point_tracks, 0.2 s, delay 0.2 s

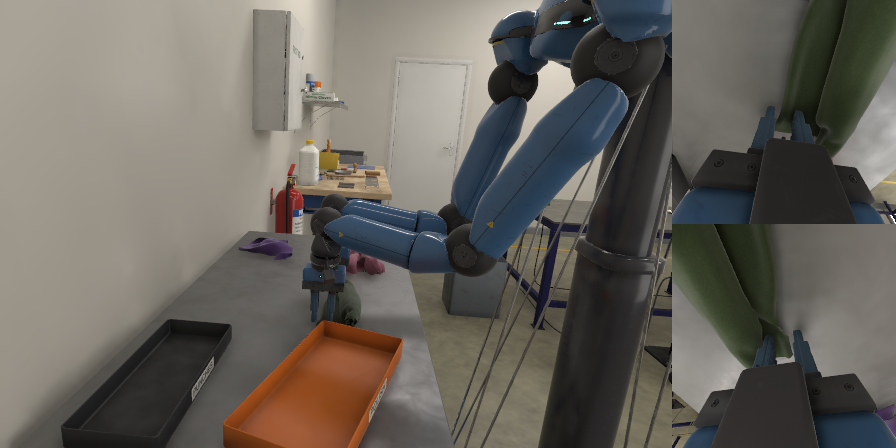R -15 173 1174, -5 97 25, -100 -7 7, 27. L -32 216 999, -6 97 24, 100 7 -6, 26. Base. Camera 469, 5 -97 -24
0: (331.7, 244.1, 1.144)
1: (338.0, 286.2, 1.172)
2: (321.0, 284.8, 1.175)
10: (323.8, 266.7, 0.970)
11: (331.0, 315.6, 0.997)
12: (311.6, 313.9, 1.000)
base: (0.000, 0.000, 0.000)

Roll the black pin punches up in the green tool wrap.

0: (332.4, 245.4, 1.145)
1: (337.7, 287.3, 1.173)
2: (322.6, 286.1, 1.176)
10: (324.4, 268.1, 0.971)
11: (330.7, 316.9, 0.998)
12: (313.0, 315.4, 1.001)
